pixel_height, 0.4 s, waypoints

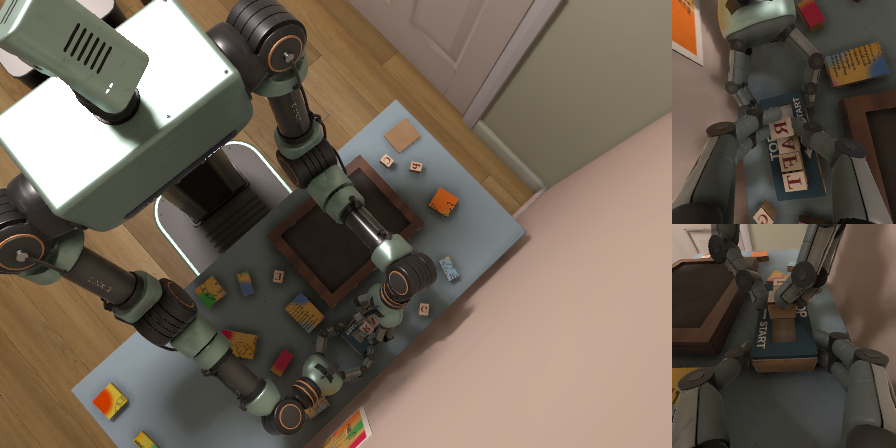R 41 1335 -36, 62 47 63, 71 -1 -70, 59, tips 0 -39 145, 12 37 147, -12 39 146. L 62 1288 -9, -33 85 -41, -50 21 84, 15, tips 0 16 145, 12 -10 144, -12 -20 147. Base. Camera 1361, 0 99 17, 100 0 0

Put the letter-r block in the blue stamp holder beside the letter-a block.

R353339024500500501485t500525495i500481497m500478496 L364326061500500500485t500492497i500500500m500514495 B500500500
